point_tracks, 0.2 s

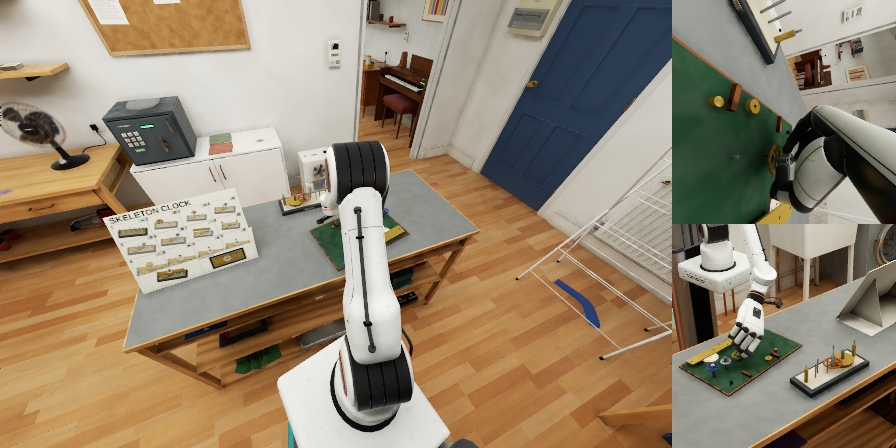R 137 -16 1043, 62 57 55, 4 -72 70, 9, tips 24 44 154, 25 89 157, 8 61 105, -14 57 93, -30 56 84. Camera 783, 0 -70 -72
0: (349.5, 203.7, 0.977)
1: (364.7, 221.7, 1.033)
2: (364.4, 217.3, 1.053)
3: (0.024, 0.044, 0.154)
4: (0.025, 0.089, 0.157)
5: (0.008, 0.061, 0.105)
6: (-0.014, 0.057, 0.093)
7: (-0.030, 0.056, 0.084)

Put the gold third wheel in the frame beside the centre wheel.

0: (349.6, 203.6, 0.977)
1: (364.7, 221.2, 1.035)
2: (364.4, 217.8, 1.051)
3: (0.024, 0.049, 0.154)
4: (0.025, 0.084, 0.157)
5: (0.009, 0.061, 0.105)
6: (-0.014, 0.058, 0.093)
7: (-0.030, 0.055, 0.084)
